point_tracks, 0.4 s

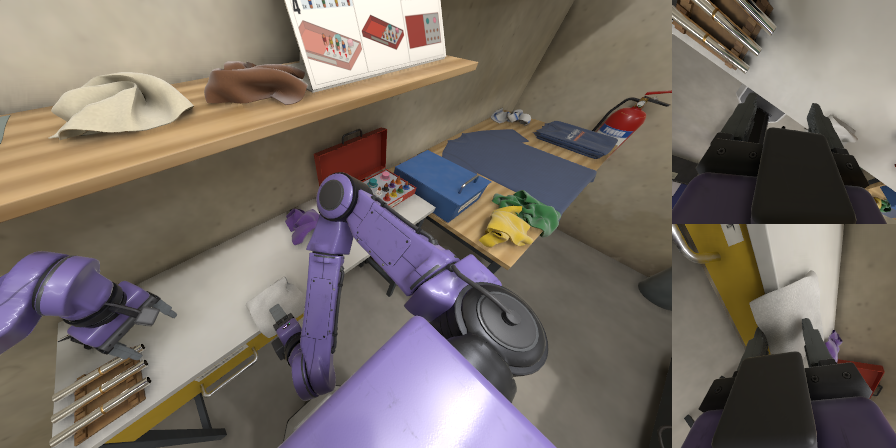R -150 254 606, -52 -14 84, -33 -88 -35, 50. L -377 220 457, 1 67 74, 37 -69 62, 74. Base. Head -38 48. Camera 618, 0 -67 -74
0: (296.1, 343.3, 0.505)
1: (284.6, 326.2, 0.618)
2: (273.9, 307.4, 0.594)
10: (105.1, 307.9, 0.368)
11: (169.3, 309.4, 0.486)
12: (128.7, 355.0, 0.428)
base: (0.000, 0.000, 0.000)
head: (-0.665, 0.838)

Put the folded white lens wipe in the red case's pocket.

0: (296.0, 342.3, 0.502)
1: (283.9, 324.5, 0.614)
2: (274.3, 307.5, 0.592)
10: (105.2, 307.8, 0.368)
11: (169.4, 309.3, 0.486)
12: (128.8, 354.9, 0.428)
